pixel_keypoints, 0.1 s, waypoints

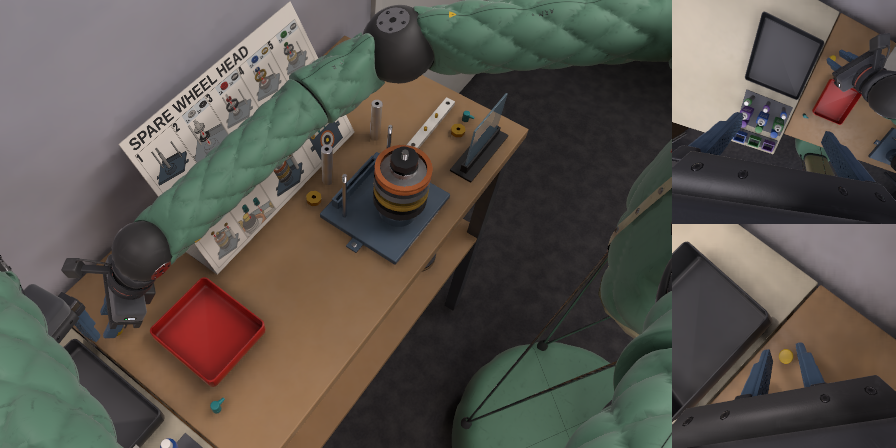R -382 163 1088, -47 59 66, -29 -80 51, 34. L -324 174 743, 1 54 84, 47 -75 47, 110. Camera 1903, -1 -54 -84

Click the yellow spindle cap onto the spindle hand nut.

R297596517281671517278630516 L175663500
